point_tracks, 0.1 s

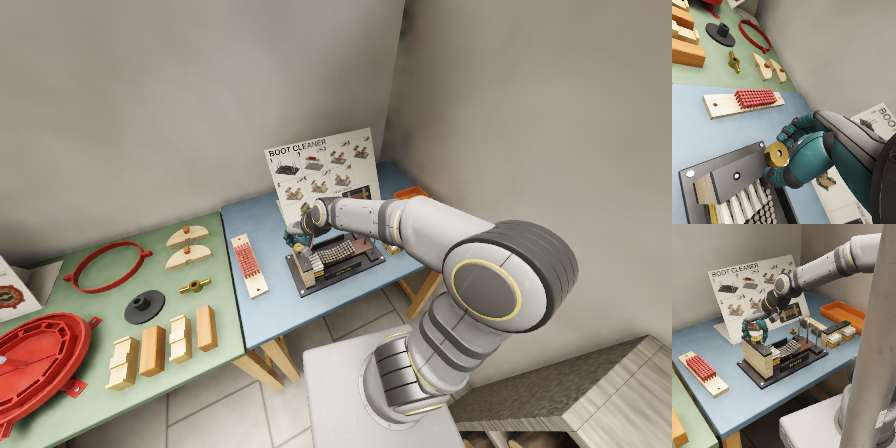R -105 66 640, 0 68 73, -81 -43 40, 39, tips 13 14 104, 20 65 105, 5 65 105. Base. Camera 658, 0 -68 -74
0: (292.5, 216.5, 0.552)
1: (306.1, 251.0, 0.628)
2: (290.8, 241.3, 0.652)
3: (0.013, 0.014, 0.104)
4: (0.020, 0.065, 0.105)
5: (0.005, 0.065, 0.105)
base: (0.000, 0.000, 0.000)

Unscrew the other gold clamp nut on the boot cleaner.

0: (292.6, 217.6, 0.554)
1: (302.4, 254.2, 0.625)
2: (294.3, 240.0, 0.659)
